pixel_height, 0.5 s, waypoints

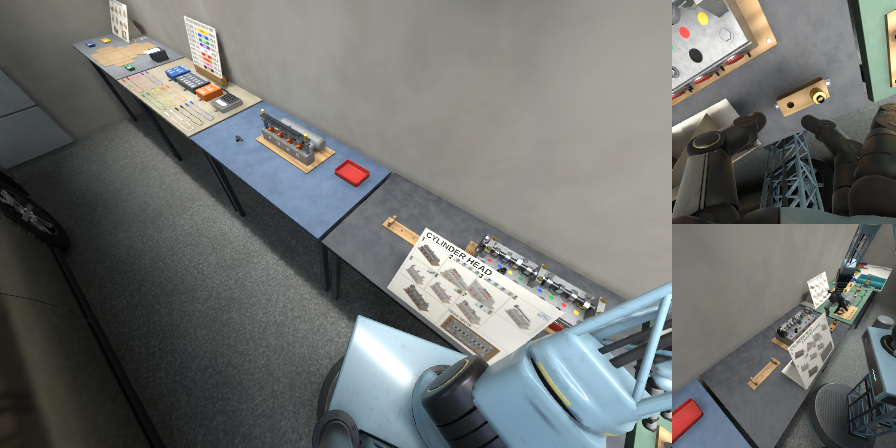R 733 751 62, -1 100 0, 32 0 -95, 47, tips 0 -37 176, 30 122 159, 0 34 178, -30 122 159. Base. Camera 937, 0 82 57, 100 0 0

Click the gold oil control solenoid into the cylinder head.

R610397113500500499499t500500500i500504496m500500500r500503497 B500500500
